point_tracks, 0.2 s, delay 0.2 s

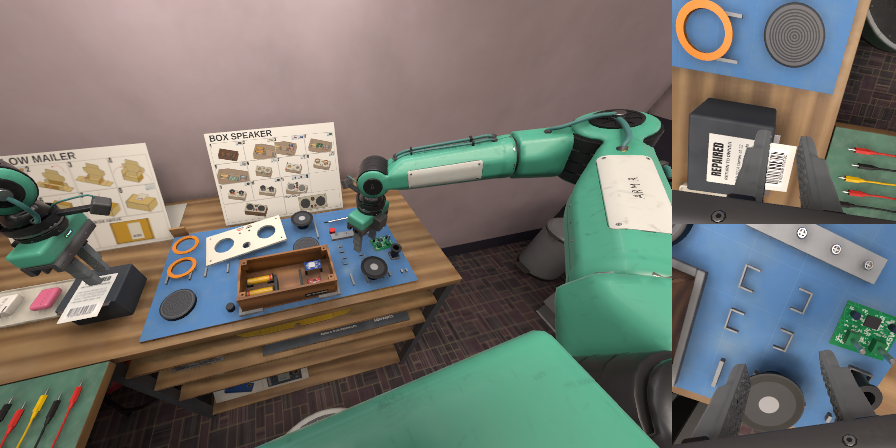R 81 47 656, -1 72 69, 68 -50 53, 56. L -477 97 468, 0 72 69, 24 67 -70, 22. Base. Camera 578, 0 -72 -70
0: (368.7, 206.8, 0.573)
1: (355.5, 247.5, 0.636)
2: (372.2, 232.7, 0.676)
10: (43.8, 229.4, 0.386)
11: (90.3, 280.7, 0.454)
12: (100.3, 263.6, 0.483)
base: (0.000, 0.000, 0.000)

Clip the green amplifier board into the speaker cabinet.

0: (390.5, 199.8, 0.614)
1: (372.2, 235.1, 0.687)
2: (394.6, 228.4, 0.707)
10: (44.2, 229.3, 0.386)
11: (90.5, 280.6, 0.454)
12: (100.5, 263.5, 0.483)
